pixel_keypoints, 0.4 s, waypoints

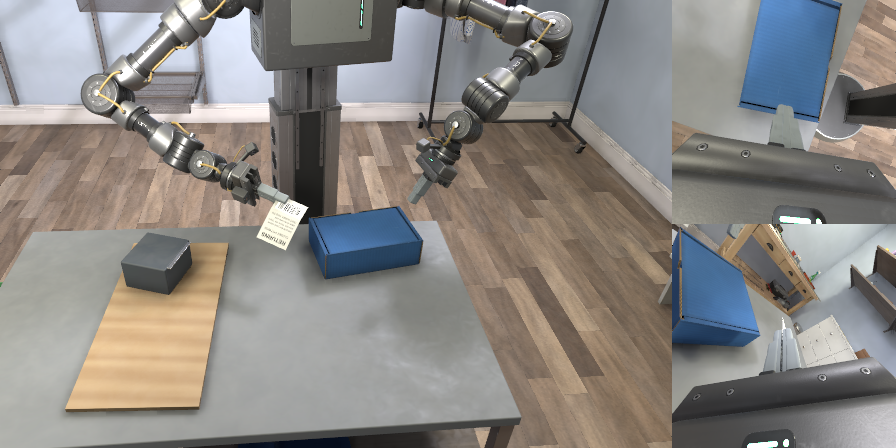R -123 -57 1279, 89 39 -25, -3 -48 -88, 0. L 194 -64 1371, -51 78 37, -28 -56 78, 0. Base. Camera 876, 4 -82 -57

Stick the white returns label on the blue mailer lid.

R439450484488458525489454531 L604401500575456502579464498 B500500500
